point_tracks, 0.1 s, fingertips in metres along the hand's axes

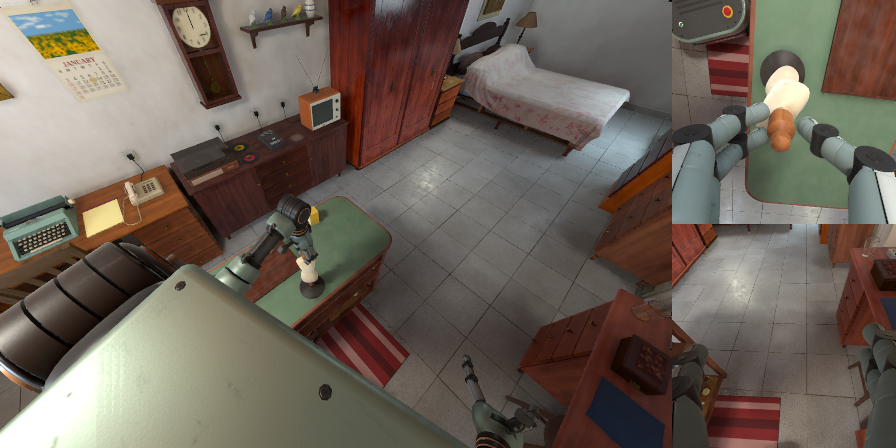R 384 386 534, 59 -20 78, 73 55 -41, 126, tips 0 -75 146, 12 74 147, -12 74 147. L -112 108 793, 1 62 78, -71 -55 45, 23, tips 0 20 146, 12 -20 147, -12 -20 146. Base. Head 30 52. Camera 967, -1 -62 -78
0: (494.6, 431.7, 0.440)
1: (466.4, 360.4, 0.564)
2: (529.6, 412.3, 0.503)
3 thumb: (0.000, -0.075, 0.146)
4 index: (0.012, 0.074, 0.147)
5 middle: (-0.012, 0.074, 0.147)
10: (298.9, 233.8, 0.700)
11: (299.5, 250.0, 0.803)
12: (307.3, 257.4, 0.784)
13 thumb: (0.000, 0.020, 0.146)
14 index: (0.012, -0.020, 0.147)
15 middle: (-0.012, -0.020, 0.146)
base: (0.000, 0.000, 0.000)
head: (0.523, 0.908)

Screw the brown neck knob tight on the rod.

0: (494.6, 431.7, 0.440)
1: (466.4, 360.4, 0.563)
2: (529.6, 412.3, 0.503)
10: (298.6, 234.0, 0.699)
11: (297.2, 252.4, 0.796)
12: (309.1, 255.4, 0.789)
13 thumb: (0.000, 0.021, 0.146)
14 index: (0.012, -0.021, 0.147)
